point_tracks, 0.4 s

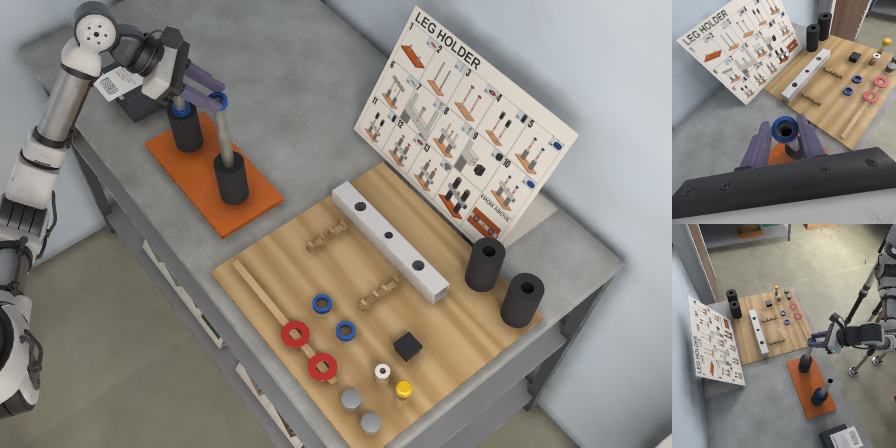R -207 -218 1294, 74 39 54, -4 83 -55, 34. Camera 2039, 0 -55 -83
0: (152.6, 59.7, 1.230)
1: (215.9, 83.8, 1.309)
2: (211.9, 107.3, 1.279)

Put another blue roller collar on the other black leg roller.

0: (160.5, 88.9, 1.287)
1: (220.4, 112.3, 1.364)
2: (217.4, 131.3, 1.339)
